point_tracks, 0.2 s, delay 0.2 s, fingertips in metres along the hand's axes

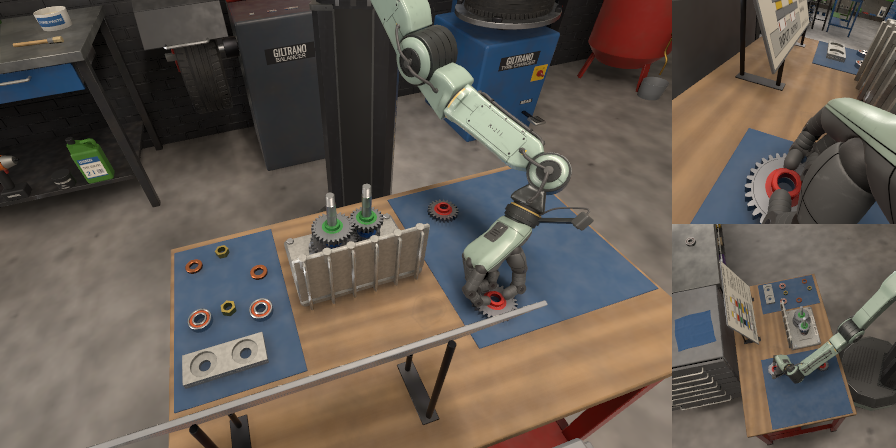R 313 153 749, 16 92 36, -97 22 -13, 13, tips 23 32 128, 23 78 130, 8 52 86, -13 49 77. Base. Camera 666, -6 -71 -70
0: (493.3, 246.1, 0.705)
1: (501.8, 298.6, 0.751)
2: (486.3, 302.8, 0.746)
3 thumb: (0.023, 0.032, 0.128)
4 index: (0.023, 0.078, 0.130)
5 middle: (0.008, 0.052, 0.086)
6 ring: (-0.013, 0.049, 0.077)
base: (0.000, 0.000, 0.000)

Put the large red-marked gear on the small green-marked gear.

0: (493.6, 245.5, 0.704)
1: (498.9, 299.0, 0.749)
2: (489.6, 301.5, 0.746)
3 thumb: (0.023, 0.040, 0.126)
4 index: (0.024, 0.070, 0.127)
5 middle: (0.008, 0.052, 0.080)
6 ring: (-0.013, 0.049, 0.072)
